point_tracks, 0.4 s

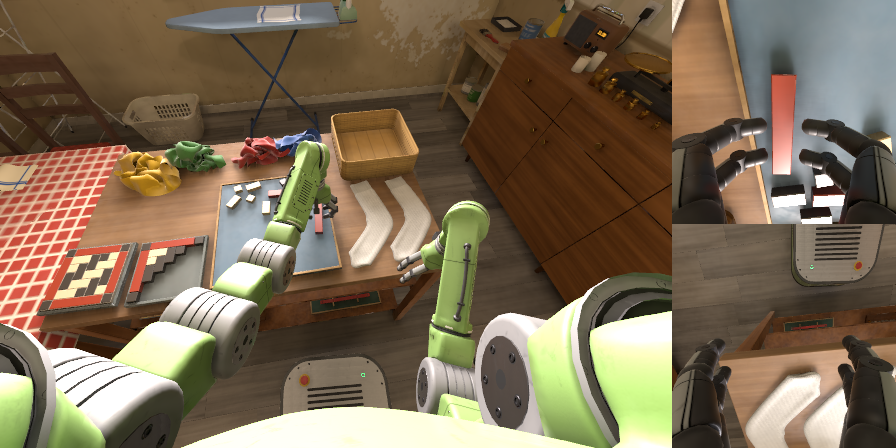R 260 136 712, 0 55 84, -100 6 -4, 126, tips 18 -74 147, 18 74 147, -18 74 147, -18 -74 147. L -63 -34 867, 0 55 83, -100 5 -4, 34, tips 18 25 131, 18 -25 131, -18 -25 131, -18 25 131. Base. Camera 741, 0 -55 -84
0: (441.7, 251.8, 0.612)
1: (451.9, 269.2, 0.715)
2: (401.2, 272.9, 0.709)
3: (0.018, -0.074, 0.147)
4: (0.018, 0.074, 0.147)
5: (-0.018, 0.074, 0.147)
6: (-0.018, -0.074, 0.147)
10: (314.6, 190.1, 0.767)
11: (309.1, 213.5, 0.866)
12: (324.6, 212.8, 0.868)
13: (0.018, 0.025, 0.131)
14: (0.018, -0.025, 0.131)
15: (-0.018, -0.025, 0.131)
16: (-0.018, 0.025, 0.131)
base: (0.000, 0.000, 0.000)

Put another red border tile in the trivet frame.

0: (441.7, 251.8, 0.612)
1: (451.9, 269.2, 0.715)
2: (401.3, 272.9, 0.709)
10: (314.8, 191.8, 0.774)
11: (309.2, 214.6, 0.874)
12: (324.7, 213.8, 0.876)
